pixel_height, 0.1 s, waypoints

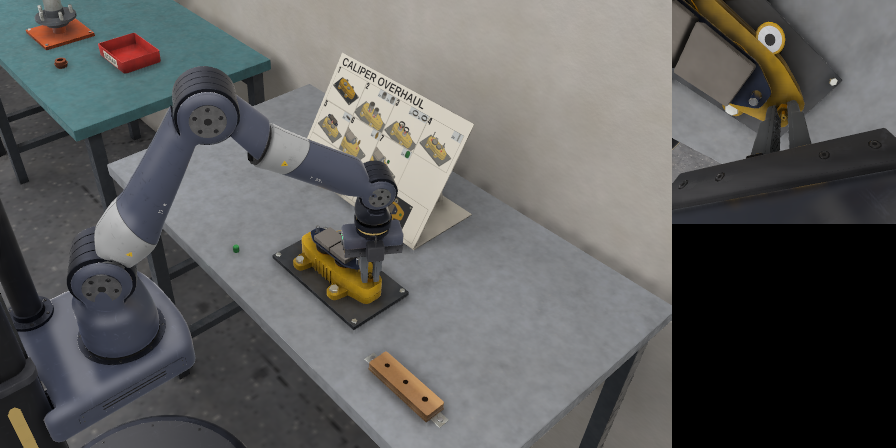R 68 976 1003, -1 100 1, 99 0 14, 12. Base. Camera 1043, 0 64 76, 100 0 0

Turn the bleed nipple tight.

R369274067500500500509 B500501500
